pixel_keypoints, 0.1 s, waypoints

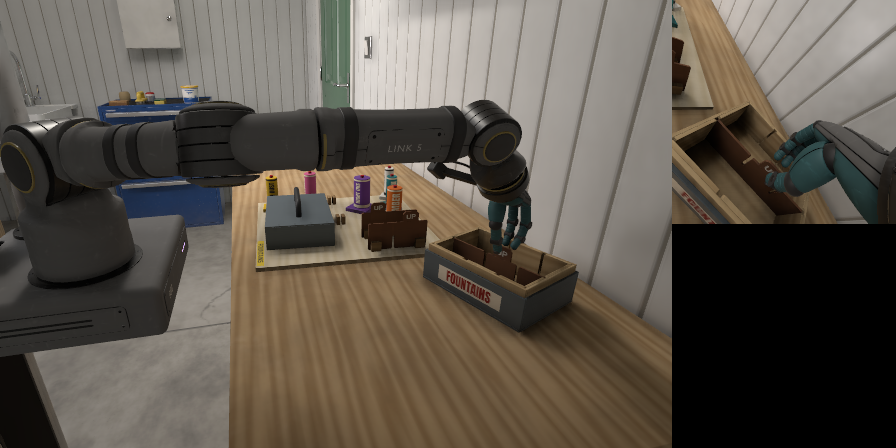R 262 30 634, 2 91 41, 80 -26 54, 18, tips 13 24 105, 18 54 105, 3 55 105. Base. Camera 370, -1 -92 -39

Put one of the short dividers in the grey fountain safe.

R670391506647506513668498506t500500500i500500500m500500500 B500499500
